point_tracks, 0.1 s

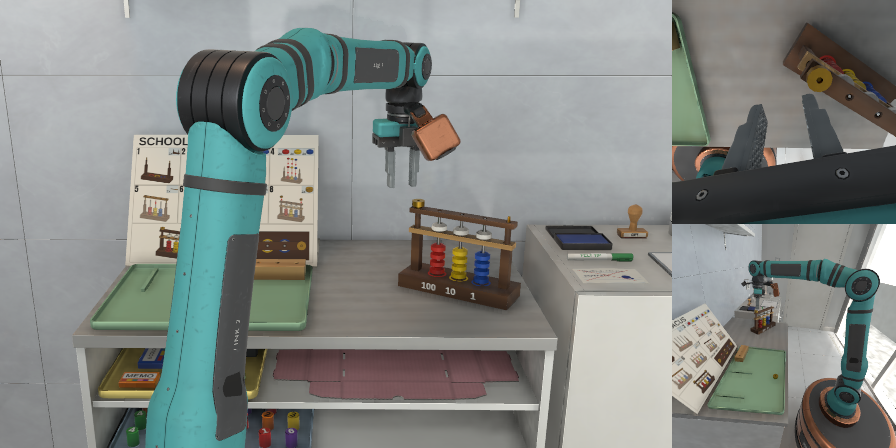R 130 -86 1468, 0 95 31, 97 -7 22, 34. Camera 599, 0 -95 -31
0: (402.5, 119.0, 1.431)
1: (387.7, 180.3, 1.462)
2: (413.7, 178.7, 1.474)

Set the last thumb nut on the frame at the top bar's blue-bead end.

0: (372.0, 131.8, 1.414)
1: (358.4, 194.1, 1.442)
2: (383.5, 191.3, 1.461)
